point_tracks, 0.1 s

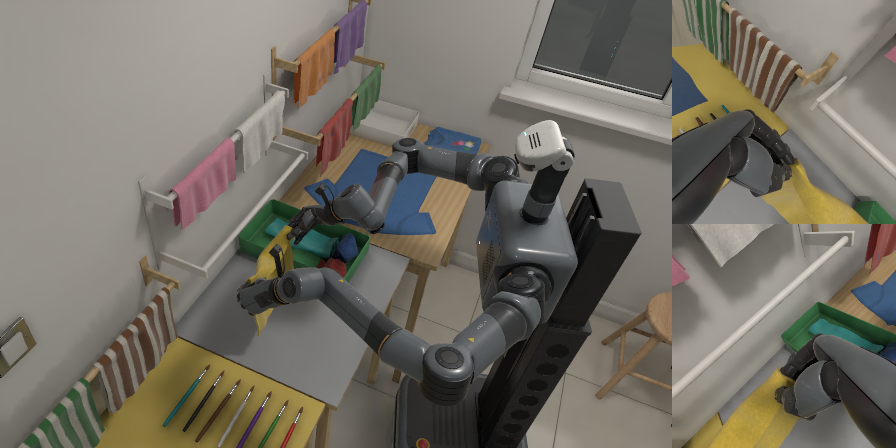R -125 30 1516, -72 69 7, -23 -33 92, 0, tips 17 45 121, 24 57 125, 6 55 124, -13 51 121. L -206 153 1374, -19 -13 97, 82 -56 9, 0, tips 15 -44 121, 24 -57 125, 6 -56 124, -13 -51 121. Base. Camera 1346, 7 -73 -68
0: (320.9, 203.5, 1.508)
1: (289.8, 235.4, 1.507)
2: (288.7, 232.8, 1.525)
3: (0.017, 0.045, 0.121)
4: (0.024, 0.057, 0.125)
5: (0.006, 0.055, 0.124)
6: (-0.013, 0.051, 0.121)
10: (253.9, 297.4, 1.257)
11: (255.0, 282.5, 1.374)
12: (248.2, 287.2, 1.373)
13: (0.015, -0.044, 0.121)
14: (0.024, -0.057, 0.125)
15: (0.006, -0.056, 0.124)
16: (-0.013, -0.051, 0.121)
base: (0.000, 0.000, 0.000)

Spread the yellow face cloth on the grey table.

0: (320.9, 203.5, 1.508)
1: (289.8, 235.3, 1.507)
2: (288.7, 232.8, 1.525)
3: (0.021, 0.069, 0.108)
4: (0.022, 0.038, 0.116)
5: (0.006, 0.048, 0.120)
13: (0.020, -0.069, 0.108)
14: (0.022, -0.038, 0.116)
15: (0.006, -0.049, 0.120)
